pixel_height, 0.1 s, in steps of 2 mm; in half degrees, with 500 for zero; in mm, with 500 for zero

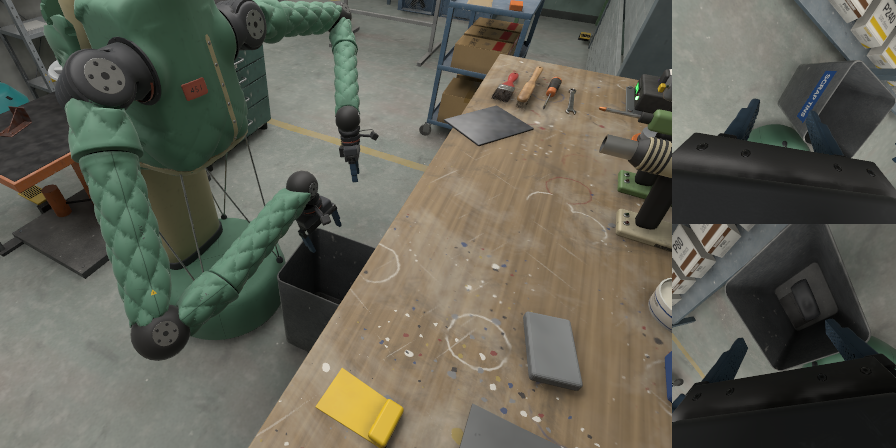R -22 882 862, 30 95 3, -66 23 -71, 110. L 84 878 1172, 17 95 -25, -12 -23 -97, 66. Camera 1432, 1 69 72, 100 -1 0

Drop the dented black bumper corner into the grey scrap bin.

done
